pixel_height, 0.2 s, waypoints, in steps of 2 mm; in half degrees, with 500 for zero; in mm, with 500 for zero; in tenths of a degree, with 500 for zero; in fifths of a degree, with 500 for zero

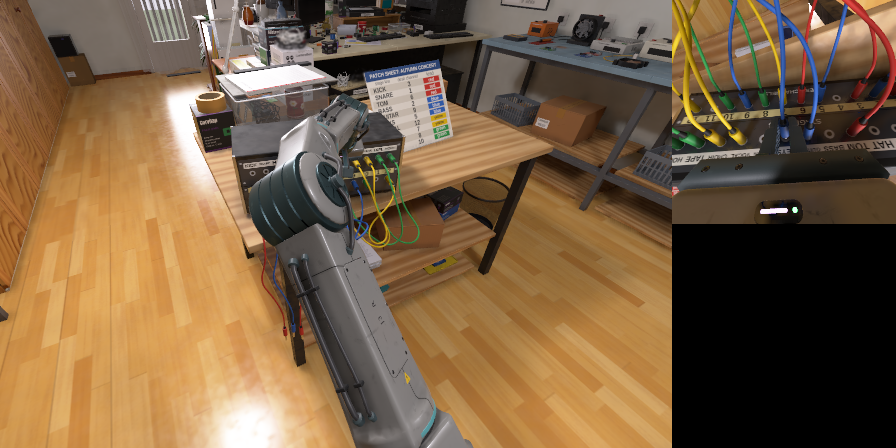R -7 441 779, -14 84 52, -97 -1 -26, 13. Base. Head -11 39. Camera 1316, 0 63 78, 100 0 0

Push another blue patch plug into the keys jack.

R331166438501500500488 B500500500
